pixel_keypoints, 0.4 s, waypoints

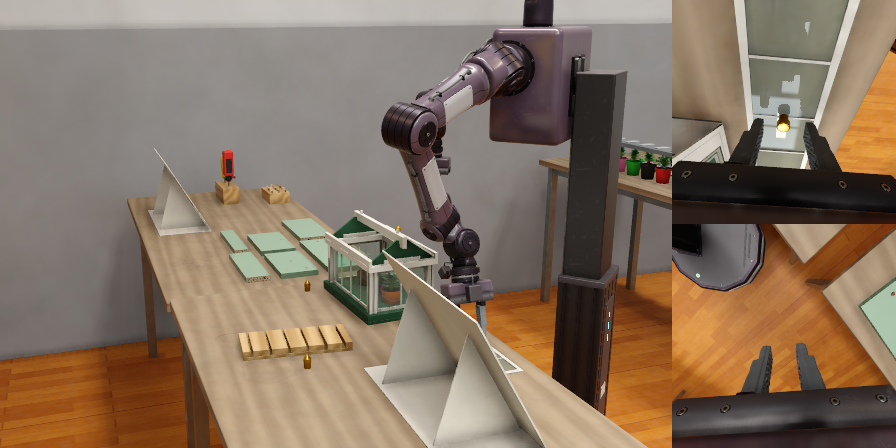R 286 -84 2345, 1 97 26, -95 -7 29, 26. L 310 252 1767, 11 99 -4, 95 -9 31, 44. Base. Camera 732, -1 -97 -26

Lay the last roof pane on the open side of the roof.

R594399500600458500585457500 L628595500646670500621675500 B500501500
